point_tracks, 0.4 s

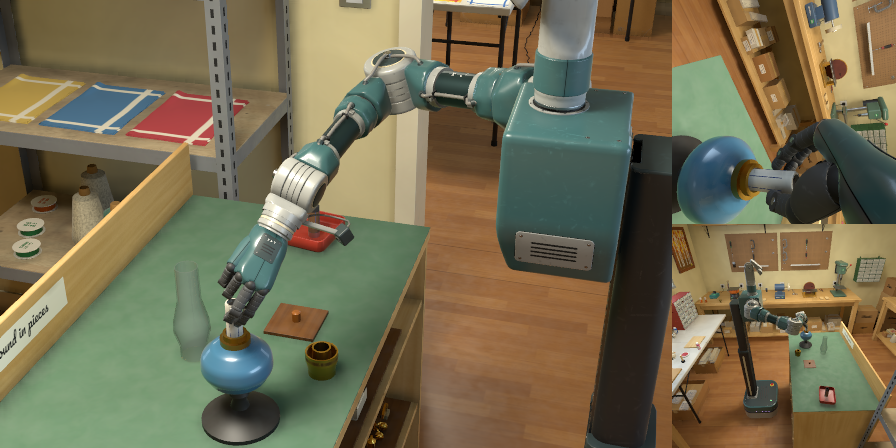R -156 138 1529, -51 73 46, -11 47 -87, 21, tips 15 27 125, 24 62 126, 6 64 125, -10 41 58, -22 41 52. Base. Camera 1084, -1 -87 -49
0: (272.8, 256.1, 1.475)
1: (238.8, 303.2, 1.547)
2: (233.6, 317.6, 1.511)
3: (0.015, 0.027, 0.125)
4: (0.024, 0.062, 0.126)
5: (0.006, 0.064, 0.125)
6: (-0.010, 0.041, 0.058)
7: (-0.022, 0.041, 0.052)
base: (0.000, 0.000, 0.000)

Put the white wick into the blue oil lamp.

0: (277.6, 248.9, 1.468)
1: (243.8, 294.9, 1.545)
2: (237.4, 312.7, 1.500)
3: (0.015, 0.021, 0.125)
4: (0.024, 0.070, 0.126)
5: (0.006, 0.071, 0.125)
6: (-0.010, 0.042, 0.059)
7: (-0.022, 0.041, 0.053)
